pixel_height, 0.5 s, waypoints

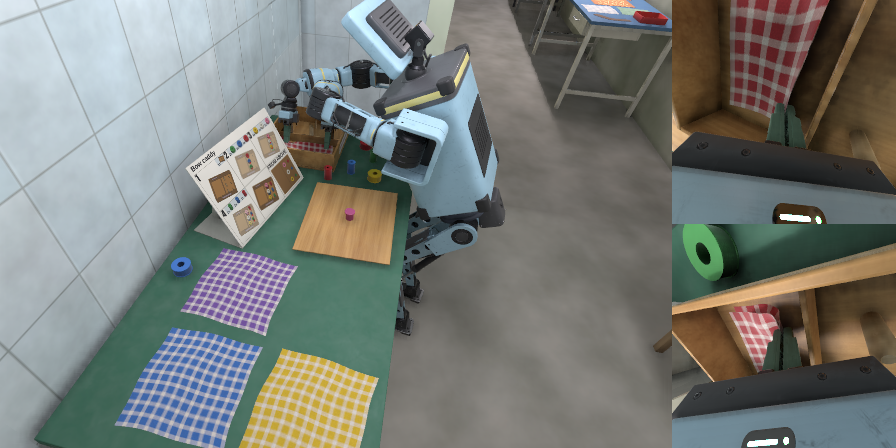R -185 878 1461, -9 92 -38, 22 39 90, 2. L -11 879 1420, -9 93 -37, 20 38 90, 2. Base. Camera 912, 2 68 73, 100 -3 0

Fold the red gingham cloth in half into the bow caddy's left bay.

R286139034500500500515 L326145032500499500514 B500500500
